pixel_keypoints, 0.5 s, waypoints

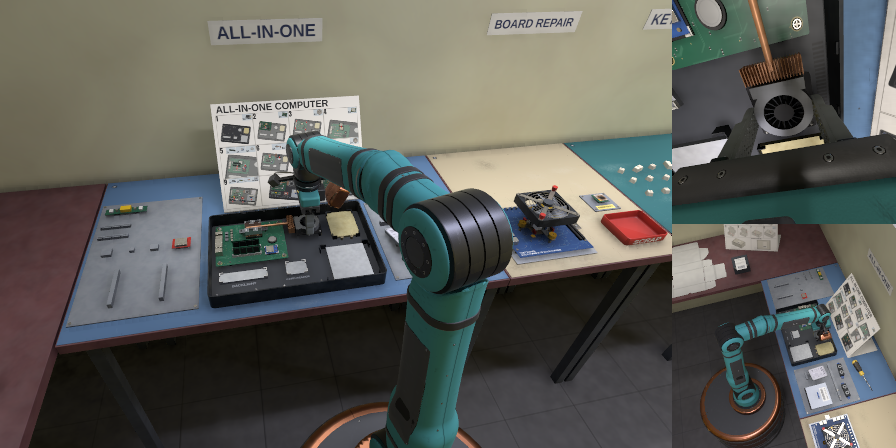R -77 -7 1169, -3 76 65, -21 -64 74, 62. Camera 786, 3 -76 -65

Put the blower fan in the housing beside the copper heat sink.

R471450511473516514470491507
